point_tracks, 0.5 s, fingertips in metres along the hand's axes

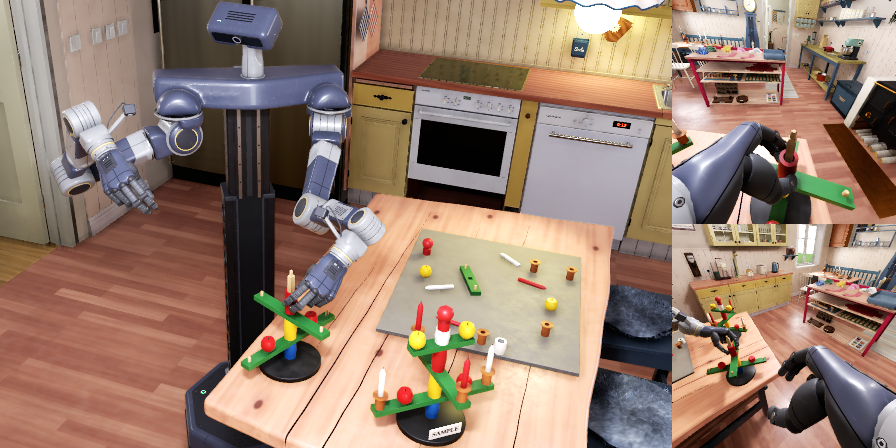R -422 -53 1576, 52 68 52, 25 46 -85, 46, tips 15 16 125, 23 77 126, 6 78 126, -10 40 66, -21 39 59. L -99 171 1575, -67 60 43, 17 -44 88, 23, tips 15 -28 124, 24 -66 125, 5 -66 125, -10 -43 56, -22 -42 51. Base. Camera 1063, 4 -89 -46
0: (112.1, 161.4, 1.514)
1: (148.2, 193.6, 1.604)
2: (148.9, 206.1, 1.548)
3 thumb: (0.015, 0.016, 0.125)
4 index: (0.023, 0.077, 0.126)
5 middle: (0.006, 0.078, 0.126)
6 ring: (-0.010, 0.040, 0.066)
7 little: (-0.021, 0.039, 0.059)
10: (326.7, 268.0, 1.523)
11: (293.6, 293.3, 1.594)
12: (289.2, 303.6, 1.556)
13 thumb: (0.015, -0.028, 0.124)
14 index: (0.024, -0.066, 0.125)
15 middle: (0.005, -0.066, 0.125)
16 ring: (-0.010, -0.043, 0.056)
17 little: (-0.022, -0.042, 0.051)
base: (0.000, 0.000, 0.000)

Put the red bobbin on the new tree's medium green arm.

0: (111.9, 161.4, 1.514)
1: (148.1, 193.5, 1.605)
2: (148.8, 206.1, 1.548)
5 middle: (0.006, 0.077, 0.126)
6 ring: (-0.010, 0.041, 0.065)
7 little: (-0.021, 0.040, 0.059)
10: (326.7, 269.3, 1.525)
11: (293.0, 296.3, 1.590)
12: (290.0, 303.3, 1.564)
13 thumb: (0.015, -0.031, 0.124)
14 index: (0.024, -0.065, 0.125)
15 middle: (0.005, -0.064, 0.125)
16 ring: (-0.011, -0.042, 0.056)
17 little: (-0.021, -0.041, 0.052)
